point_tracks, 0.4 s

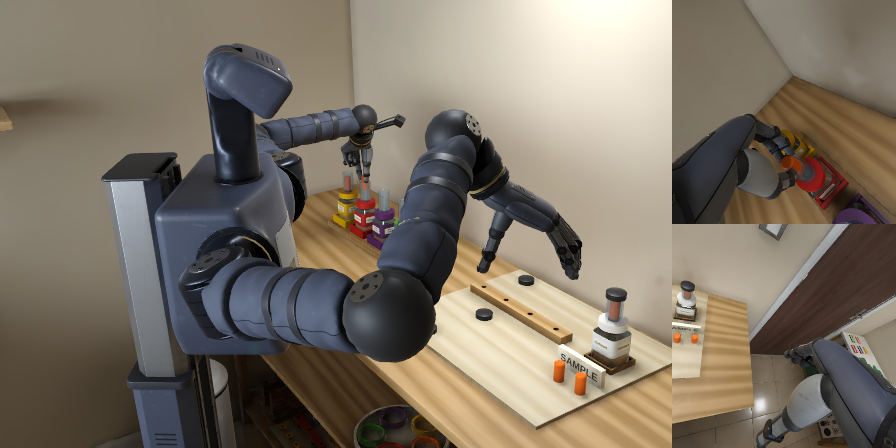R 269 58 1036, 5 92 39, 99 -2 -10, 96, tips 15 -12 123, 21 106 124, 4 106 125, -13 107 122, -28 104 102. L 79 -134 2031, 10 90 42, 22 39 -89, 16, tips 15 -31 125, 24 -62 126, 6 -61 125, -10 -42 59, -22 -41 53. Base. Camera 857, -5 -92 -39
0: (528.9, 184.3, 0.989)
1: (483.3, 264.4, 1.042)
2: (566.8, 263.5, 1.030)
3: (0.015, -0.012, 0.123)
4: (0.021, 0.106, 0.124)
5: (0.004, 0.106, 0.125)
6: (-0.013, 0.107, 0.122)
7: (-0.028, 0.104, 0.102)
10: (360.1, 133.5, 1.980)
11: (365.2, 176.9, 2.014)
12: (362.0, 172.6, 2.047)
13: (0.015, -0.031, 0.125)
14: (0.024, -0.062, 0.126)
15: (0.006, -0.061, 0.125)
16: (-0.010, -0.042, 0.059)
17: (-0.022, -0.041, 0.053)
base: (0.000, 0.000, 0.000)

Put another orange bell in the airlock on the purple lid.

0: (529.0, 184.3, 0.989)
1: (483.4, 264.4, 1.041)
2: (566.9, 263.5, 1.030)
10: (360.7, 128.1, 1.975)
11: (366.2, 172.9, 2.000)
12: (361.2, 166.9, 2.047)
13: (0.015, -0.022, 0.124)
14: (0.024, -0.071, 0.126)
15: (0.006, -0.070, 0.125)
16: (-0.010, -0.042, 0.062)
17: (-0.022, -0.041, 0.055)
